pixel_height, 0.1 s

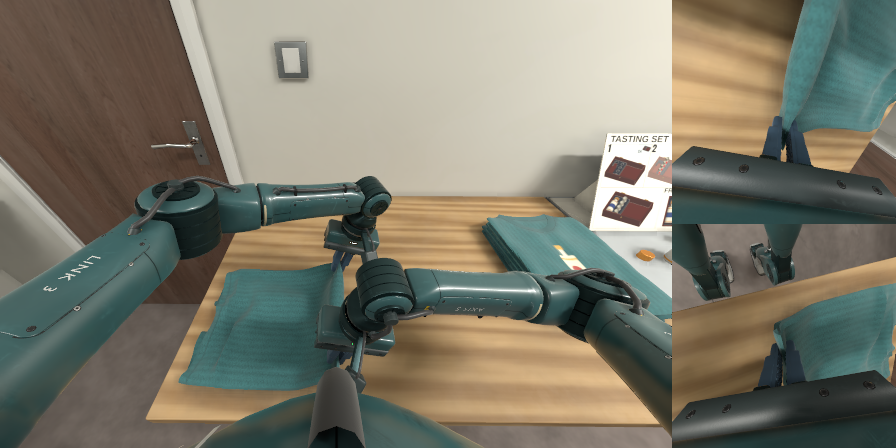R 0 453 176, -28 96 0, -96 -28 1, 7. L 5 451 379, -29 96 0, -96 -29 0, 8. Base. Head 0 40. Camera 525, 0 64 77, 100 0 0

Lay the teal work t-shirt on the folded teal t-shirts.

R332350092499500498497 L334259094500500498497 B500500500
